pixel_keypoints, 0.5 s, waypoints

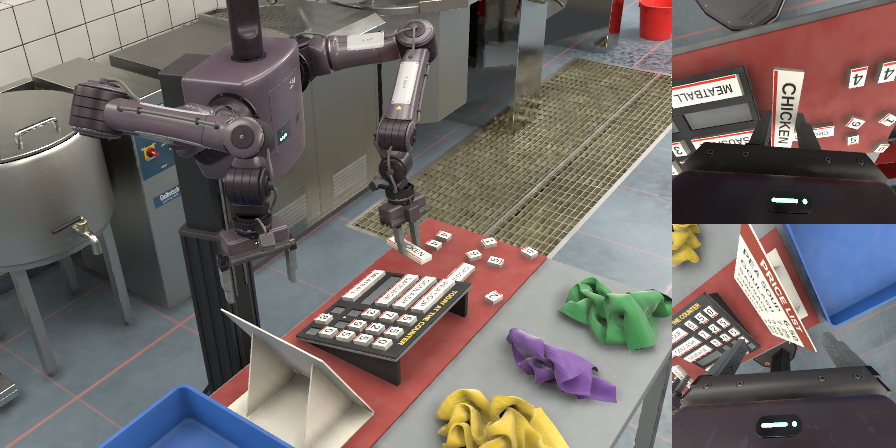R -135 110 1400, 5 85 53, -89 28 -35, 110. L 177 52 1885, 18 90 41, 81 -37 46, 33. Base. Camera 1145, -6 -85 -53

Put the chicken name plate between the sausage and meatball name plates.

R417506500 L544468479561537464544541481 B500500500
